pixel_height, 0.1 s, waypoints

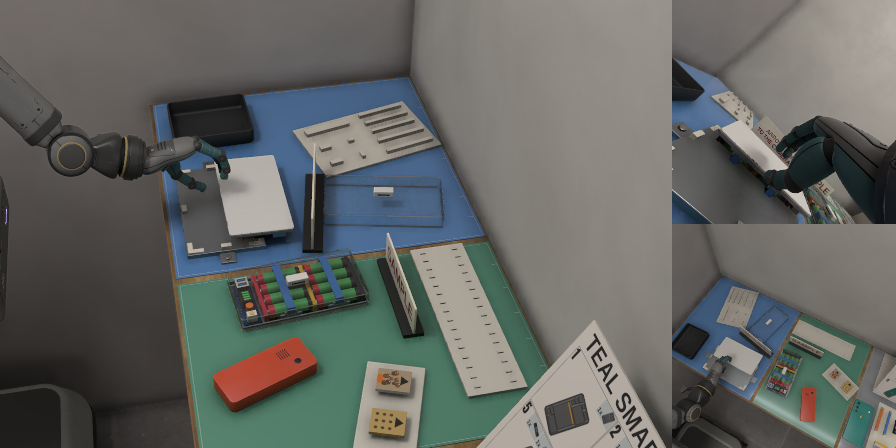R -182 980 1230, 57 81 13, 79 -58 18, 28, tips 13 19 105, 18 59 106, 4 60 105. Base. Camera 1043, 1 66 75, 100 -1 0

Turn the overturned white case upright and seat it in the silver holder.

R214180056501500496501t500500500i500500500m500500500 B499501500
